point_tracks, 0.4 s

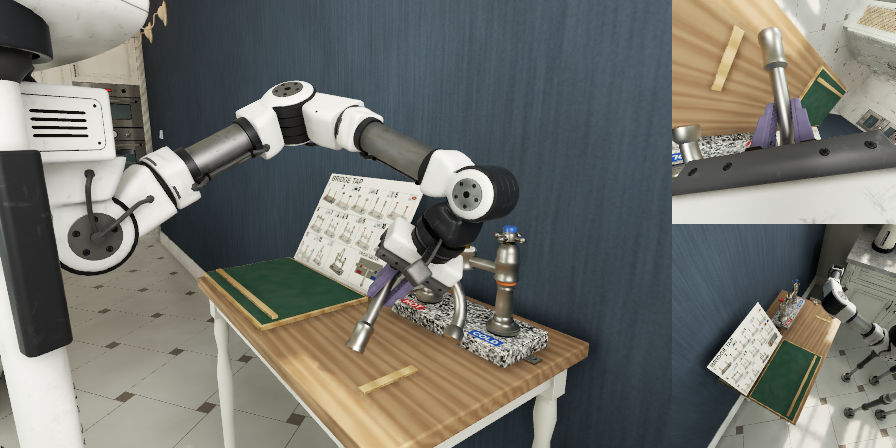R 72 106 617, -46 64 62, -85 -52 -9, 19. Base. Camera 372, -1 -98 -20
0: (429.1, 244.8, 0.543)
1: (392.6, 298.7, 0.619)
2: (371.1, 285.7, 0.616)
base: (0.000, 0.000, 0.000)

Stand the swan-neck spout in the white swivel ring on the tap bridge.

0: (419.6, 228.1, 0.542)
1: (391.9, 278.0, 0.629)
2: (381.2, 270.4, 0.632)
